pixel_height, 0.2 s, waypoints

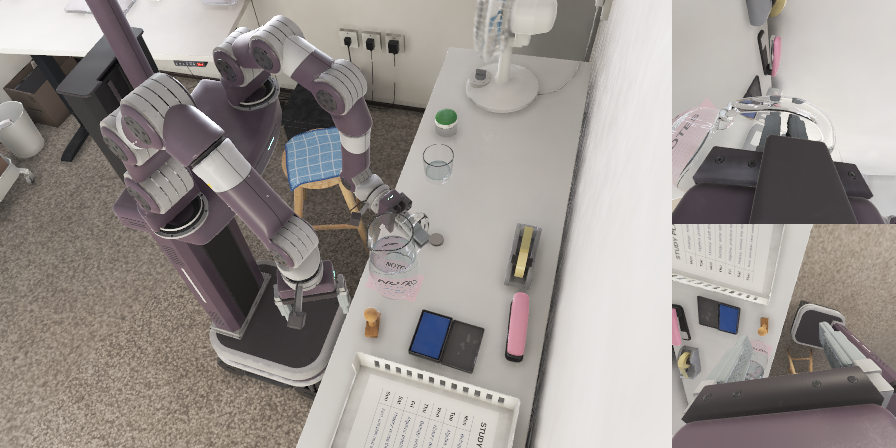R -167 928 487, 0 100 0, -100 0 -10, 94. L 43 1080 724, 63 20 -75, 12 -98 -16, 14. Camera 1210, -11 80 58, 99 14 0

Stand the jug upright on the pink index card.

R316307283500500500500 L414233132500500501501
